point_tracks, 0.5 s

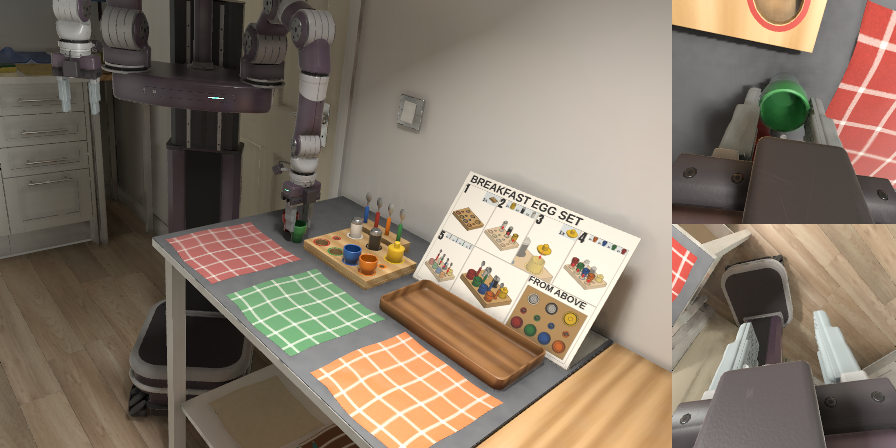R -608 -278 1300, -11 90 42, -99 -7 -10, 55. L -102 1 1472, -12 90 41, -75 19 -63, 43. Base. Camera 1474, 11 -90 -42
0: (75.2, 54.2, 1.250)
1: (96.2, 107.6, 1.304)
2: (63.5, 104.7, 1.297)
10: (301.2, 181.7, 1.422)
11: (287.6, 225.5, 1.452)
12: (306.3, 221.0, 1.492)
base: (0.000, 0.000, 0.000)

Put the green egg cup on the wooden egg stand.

0: (75.1, 54.2, 1.250)
1: (96.2, 107.6, 1.304)
2: (63.4, 104.7, 1.297)
10: (304.6, 167.9, 1.401)
11: (292.2, 212.4, 1.434)
12: (308.2, 208.8, 1.468)
